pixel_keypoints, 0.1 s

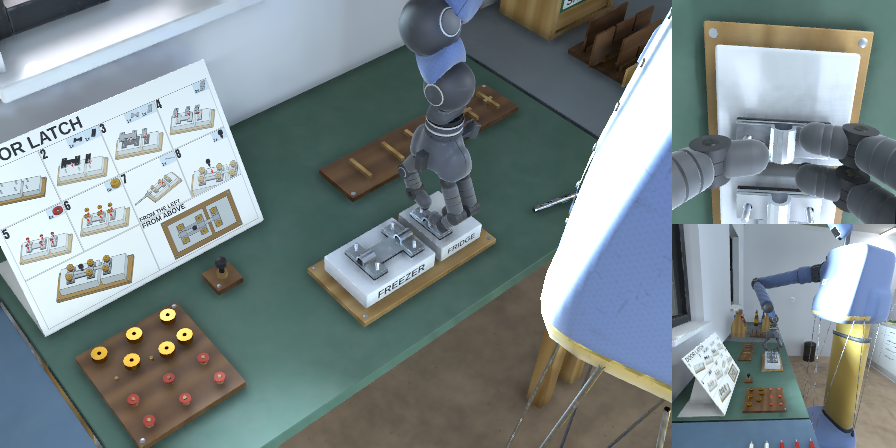R 164 -19 1489, -1 71 71, 63 56 -55, 18, tips 0 -21 159, 15 19 160, -15 19 160. Base. Camera 1111, 1 -71 -71

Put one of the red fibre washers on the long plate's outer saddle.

R602396495586467497604488495t500500500i500501500m500501500 B500500500
